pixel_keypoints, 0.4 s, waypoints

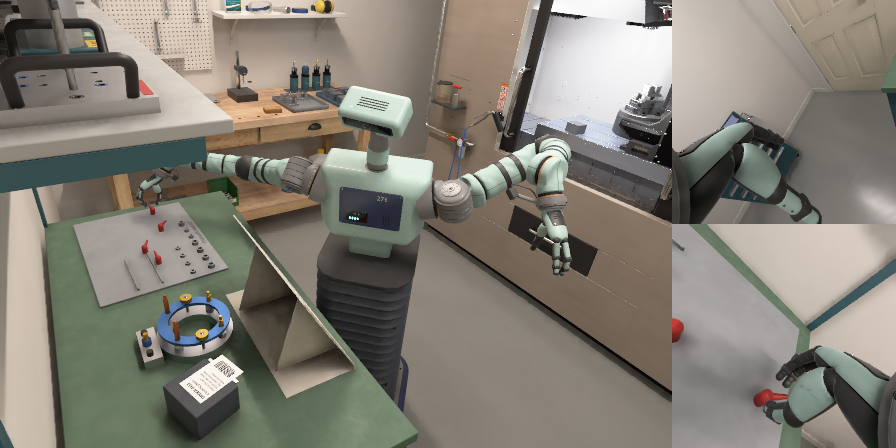R -695 -79 1722, -5 86 50, -93 14 -34, 28, tips 13 20 103, 20 61 105, 5 61 104. L 486 80 1061, -5 87 50, -19 -50 85, 81, tips 13 10 103, 18 -89 104, 3 -90 105. Base. Camera 882, 5 -86 -50

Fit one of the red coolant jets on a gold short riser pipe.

R312432506325473507308477505t499498501i501499501m500500501 L722482500 B500500500
